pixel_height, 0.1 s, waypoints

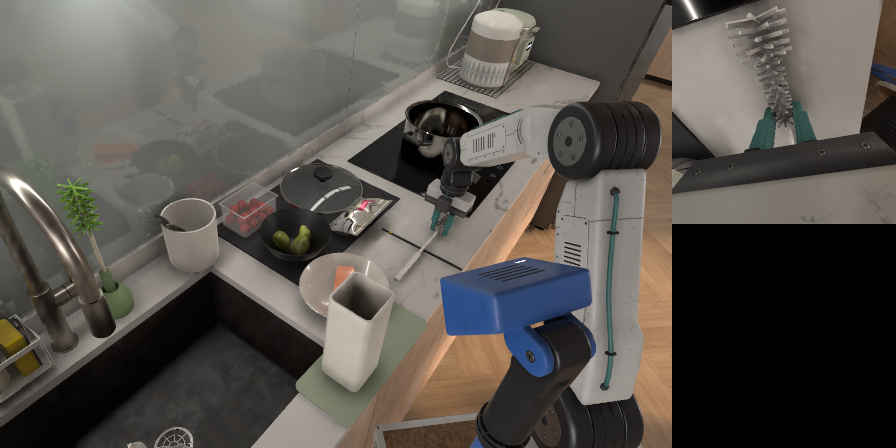R 340 791 922, -3 100 -5, 81 0 -59, 24. Camera 808, 5 65 75, 100 -8 0

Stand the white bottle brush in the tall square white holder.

R444214074497483508477
